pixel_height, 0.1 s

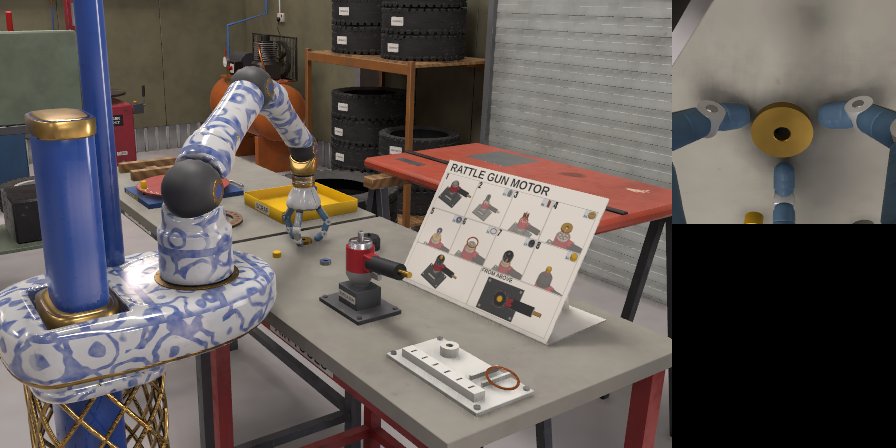R -83 630 1872, 0 100 0, 73 0 -69, 58, tips 0 -37 138, 32 18 138, -32 19 138. Base. Camera 637, 0 30 95, 100 0 0

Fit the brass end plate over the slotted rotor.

R303240003500500500490t500505494i496498494m505497494 B500500500
